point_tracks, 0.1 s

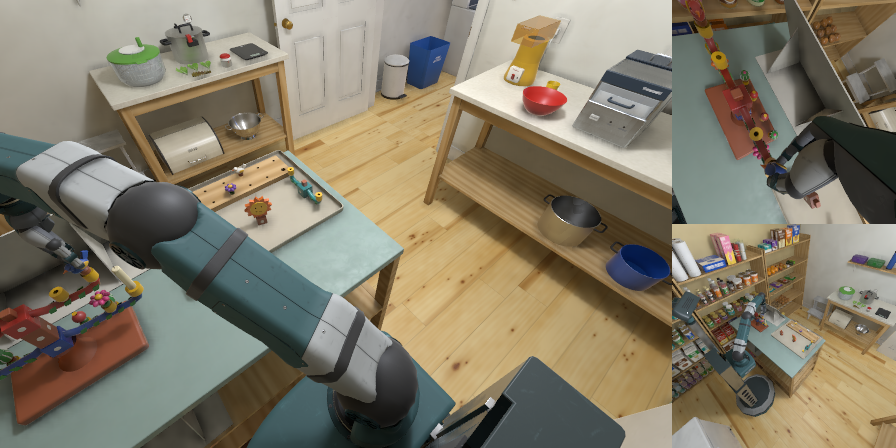R -507 76 606, 52 75 41, -70 11 71, 7, tips 15 30 125, 15 60 126, 6 44 70. Base. Head -40 49. Camera 776, 0 -66 -75
0: (15.9, 215.2, 0.557)
1: (74.9, 261.8, 0.597)
2: (73.4, 262.1, 0.615)
3: (0.015, 0.030, 0.125)
4: (0.015, 0.060, 0.126)
5: (0.006, 0.044, 0.070)
base: (0.000, 0.000, 0.000)
head: (-0.700, 0.850)

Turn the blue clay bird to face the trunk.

0: (17.0, 214.8, 0.558)
1: (74.8, 262.1, 0.599)
2: (73.8, 262.1, 0.613)
3: (0.015, 0.039, 0.123)
4: (0.016, 0.052, 0.124)
5: (0.006, 0.044, 0.068)
